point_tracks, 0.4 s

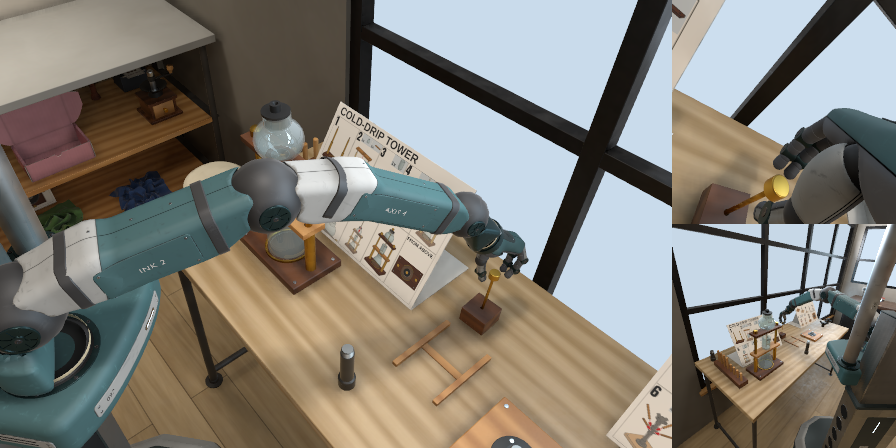R 312 95 1108, 0 72 70, 93 -25 26, 36, tips 15 21 124, 21 73 126, 4 72 125. Base. Camera 993, 0 -72 -70
0: (506.6, 227.8, 1.024)
1: (481.1, 275.0, 1.100)
2: (505.7, 267.3, 1.115)
3: (0.015, 0.021, 0.124)
4: (0.021, 0.073, 0.126)
5: (0.004, 0.072, 0.125)
base: (0.000, 0.000, 0.000)

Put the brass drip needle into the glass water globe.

0: (506.6, 227.8, 1.024)
1: (483.8, 274.2, 1.102)
2: (503.2, 268.1, 1.113)
3: (0.015, 0.026, 0.124)
4: (0.021, 0.065, 0.126)
5: (0.004, 0.066, 0.125)
base: (0.000, 0.000, -0.001)
